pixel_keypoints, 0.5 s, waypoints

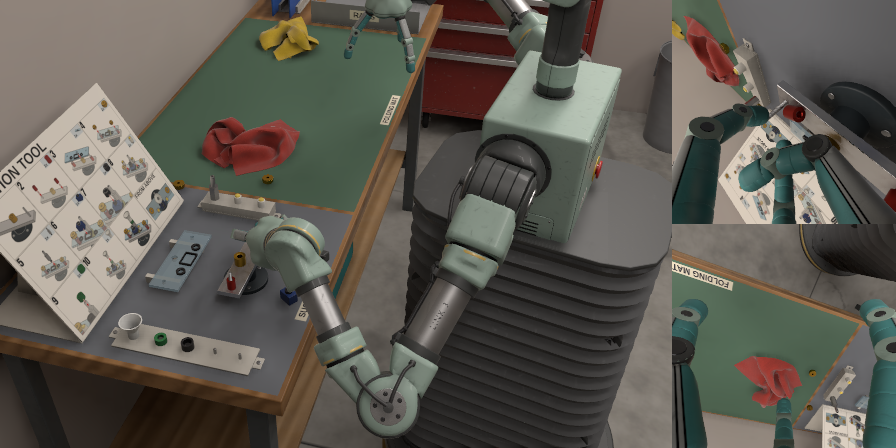R 108 -365 1616, 0 78 62, -45 56 -70, 142, tips 0 -82 147, 71 41 147, -71 41 147. L -145 31 1423, -34 -3 94, 24 96 12, 36, tips 0 -28 102, 22 -12 146, -22 -12 146. Base. Camera 1784, 0 -78 -63

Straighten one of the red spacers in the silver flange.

L439546514426558512419520513t500500500i500500500m500500500 B500500500
